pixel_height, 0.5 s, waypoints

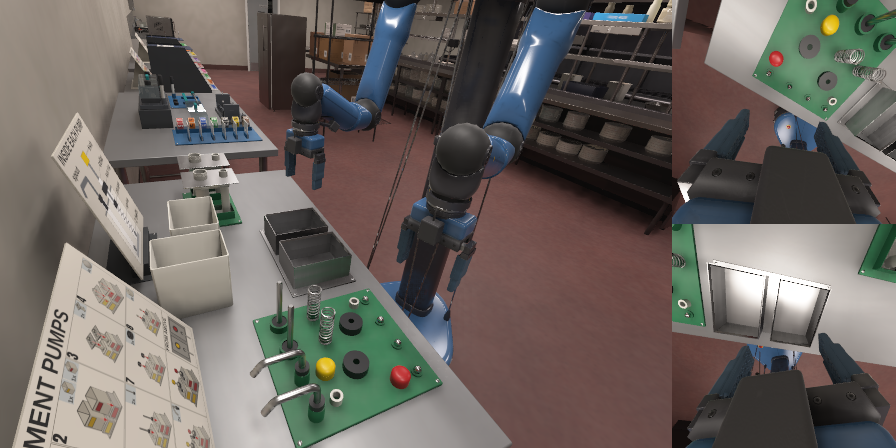R -55 370 835, 0 100 0, -73 0 68, 94. L 200 369 477, 0 100 0, -73 0 68, 94. Base. Camera 589, 5 52 85, 100 -9 0

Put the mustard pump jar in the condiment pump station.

R303177220 L427267221 B554513559
